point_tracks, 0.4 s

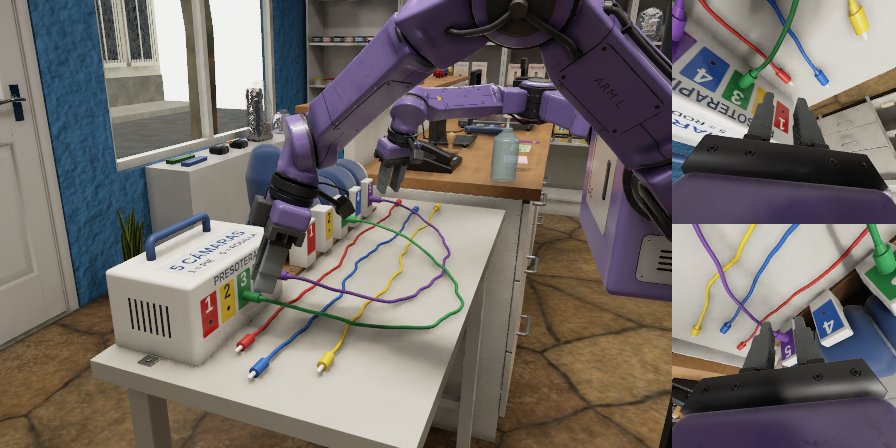R 126 -92 1281, -17 80 57, -87 15 -47, 28. L -105 79 768, -33 92 22, 26 31 -92, 28. Base. Camera 428, 0 -95 -32
0: (399.3, 140.8, 1.212)
1: (395.6, 183.9, 1.292)
2: (379.1, 186.2, 1.270)
10: (288.6, 200.7, 0.743)
11: (264.6, 284.3, 0.746)
12: (260.2, 271.0, 0.790)
base: (0.000, 0.000, 0.000)

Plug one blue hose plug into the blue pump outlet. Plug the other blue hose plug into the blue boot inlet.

0: (408.1, 138.1, 1.264)
1: (410.3, 179.8, 1.342)
2: (392.0, 180.6, 1.334)
10: (283.7, 212.7, 0.727)
11: (268.3, 301.3, 0.722)
12: (252.9, 288.6, 0.760)
